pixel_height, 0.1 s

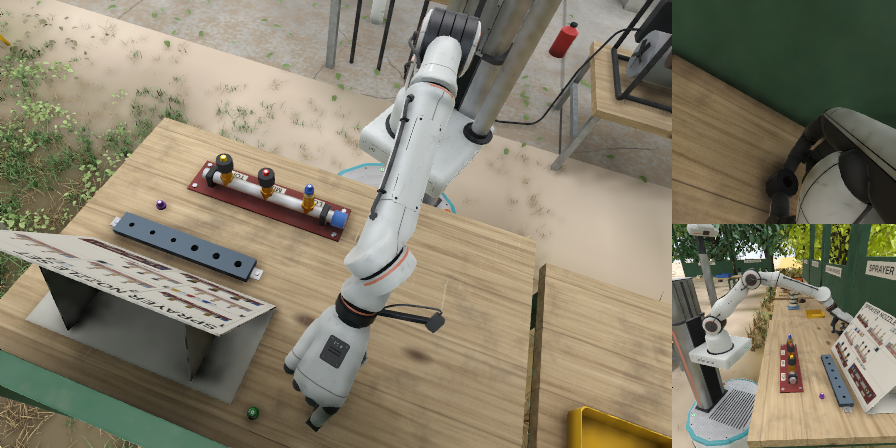R 62 755 142, 0 100 0, -50 0 -86, 14, tips 24 40 154, 25 90 156, 9 62 91, -14 58 81, -31 59 74. Camera 767, 8 83 55, 100 -9 0

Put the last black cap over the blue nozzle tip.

R330382023500494500486t501506498i501494497m500501499r499502499l500500499
